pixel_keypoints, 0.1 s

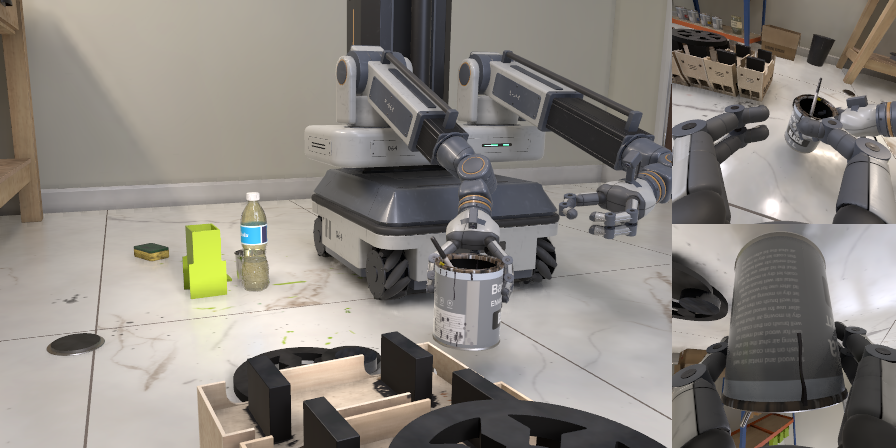R 221 106 1017, -19 80 -57, 97 5 -25, 101, tips 0 -61 146, 12 57 147, -12 57 147. L 390 -6 978, -85 33 -41, -51 -32 80, 29, tips 0 24 129, 12 -22 131, -12 -23 131. Camera 454, 0 -98 -20

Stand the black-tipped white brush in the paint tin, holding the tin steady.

R615498502573578508635588501t500533500i500476500m500476500 L789459500727485502755501498t500500501i500500500m500500500
